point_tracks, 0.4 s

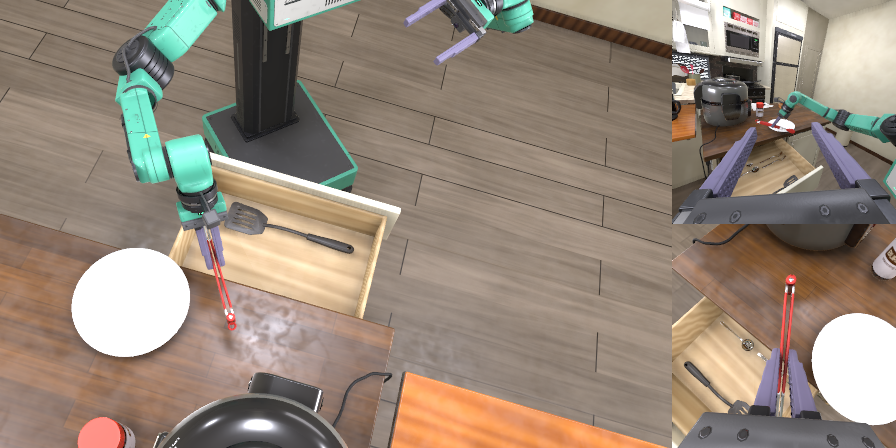R -231 70 1084, 6 79 61, -93 26 -25, 11. L 166 -342 1054, -77 56 -30, -60 -79 7, 80. Camera 1912, 13 -43 -89
0: (201.2, 209.0, 1.011)
1: (221.8, 257.5, 1.088)
2: (205.7, 262.0, 1.080)
10: (470.0, 9.5, 1.089)
11: (408.2, 17.7, 1.057)
12: (441.3, 59.3, 1.050)

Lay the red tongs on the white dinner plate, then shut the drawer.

0: (159.3, 224.3, 0.990)
1: (171.4, 276.8, 1.061)
2: (157.1, 276.6, 1.057)
10: (469.9, 9.6, 1.089)
11: (408.1, 17.8, 1.057)
12: (441.2, 59.4, 1.050)
